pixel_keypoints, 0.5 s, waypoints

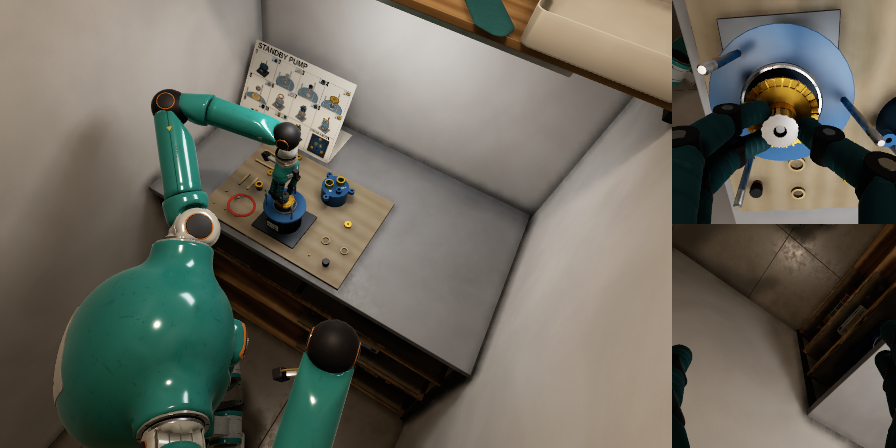R -28 298 752, -11 57 82, -16 -82 55, 126, tips 0 -75 146, 12 74 147, -12 74 147. L -151 -90 1250, -11 57 81, 61 -61 51, 16, tips 0 16 145, 12 -18 147, -12 -16 147. Base. Camera 1145, 11 -57 -82

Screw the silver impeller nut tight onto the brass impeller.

L450415499452456492446453507t500488495i500511497m500509497 B500500500
